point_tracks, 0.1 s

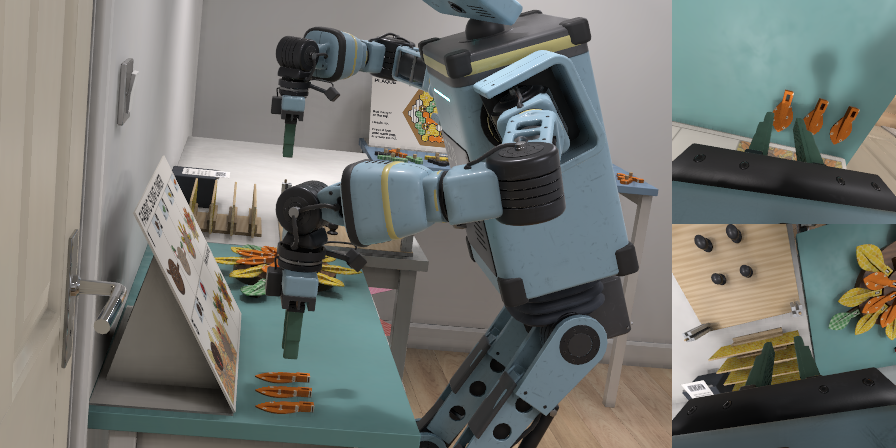R -104 -159 2350, -11 97 22, 7 23 -97, 28. L -67 177 1584, -12 96 24, 9 25 -96, 29. Base. Camera 587, 11 -97 -22
0: (292.5, 94.1, 2.323)
1: (286.7, 147.5, 2.374)
2: (287.2, 151.2, 2.327)
10: (298.6, 265.9, 1.556)
11: (290.2, 350.6, 1.561)
12: (288.4, 338.8, 1.608)
base: (0.000, 0.000, 0.000)

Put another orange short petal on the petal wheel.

0: (292.4, 94.1, 2.324)
1: (286.6, 147.5, 2.374)
2: (287.2, 151.2, 2.327)
10: (298.3, 272.0, 1.558)
11: (289.7, 356.7, 1.562)
12: (288.1, 344.8, 1.609)
